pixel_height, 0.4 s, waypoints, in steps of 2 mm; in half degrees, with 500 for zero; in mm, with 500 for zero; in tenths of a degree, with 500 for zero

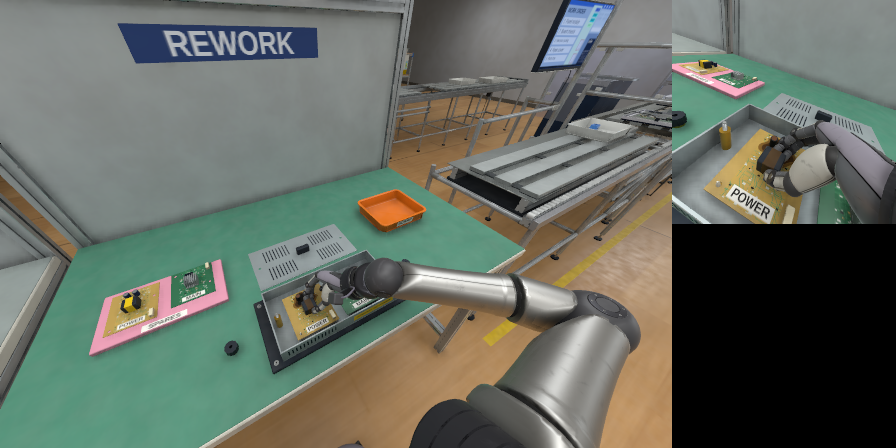R -56 470 286, -49 83 -27, -48 0 88, 22, tips 12 22 104, 20 56 105, 5 57 105, -9 35 50. Base. Camera 1305, 0 63 77, 100 0 0

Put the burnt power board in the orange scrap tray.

R311295431501499500486t501510498i499495499m501495498r500501498 B500500500
